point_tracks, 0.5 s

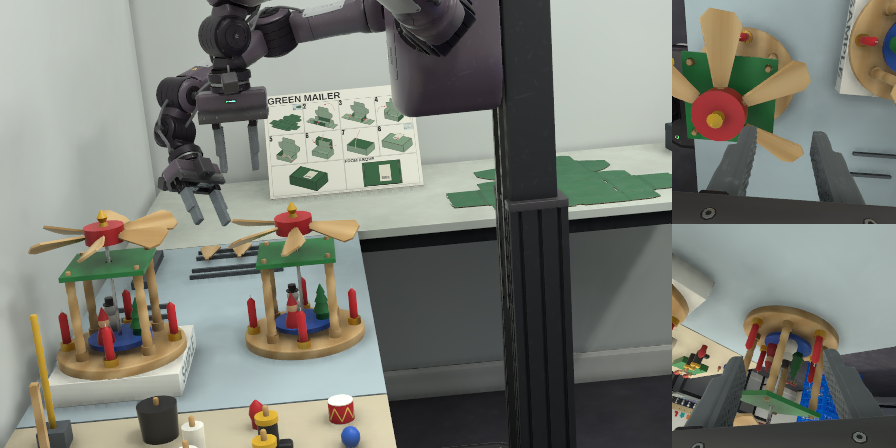R -239 -12 1936, 40 82 -40, 66 4 75, 58. L -159 -99 1661, 9 96 26, -100 9 0, 40. Base. Camera 649, -9 -96 -26
0: (188.9, 166.6, 1.984)
1: (194.6, 215.9, 1.907)
2: (225.5, 217.8, 1.966)
10: (230.1, 89.9, 1.629)
11: (220.2, 164.3, 1.661)
12: (256.8, 161.0, 1.661)
base: (0.000, 0.000, 0.000)

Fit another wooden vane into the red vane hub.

0: (202.8, 165.6, 2.105)
1: (201.0, 215.8, 2.035)
2: (235.3, 214.4, 2.079)
10: (230.0, 90.0, 1.629)
11: (220.1, 164.4, 1.660)
12: (256.7, 161.0, 1.661)
